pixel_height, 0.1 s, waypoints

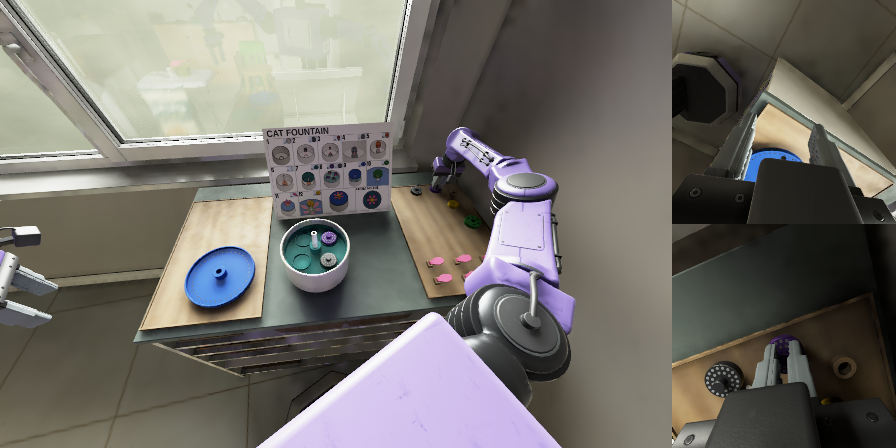R 398 574 685, 1 98 21, 100 0 -7, 13. L -550 413 154, 0 100 0, -52 0 86, 58. Base. Head -32 50. Camera 610, 0 77 64, 100 0 0

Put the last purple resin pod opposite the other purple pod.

R437182040499500500487 L038303196500501500500 E500500
